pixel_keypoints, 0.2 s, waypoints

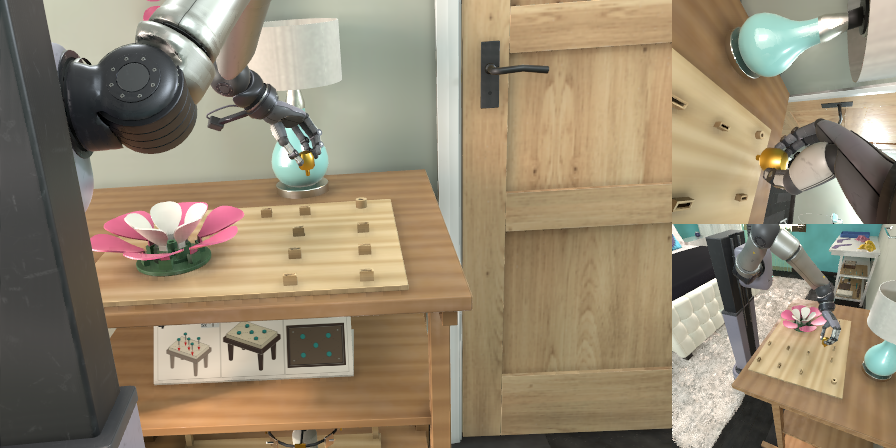R -57 -122 1204, 45 89 9, 53 -35 77, 23, tips 12 21 104, 18 58 106, 3 57 105, -10 52 102. Base. Camera 1237, -7 -93 -35

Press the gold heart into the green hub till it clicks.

R402309466428405470439398461t502519494i499486496m501494498r500501500
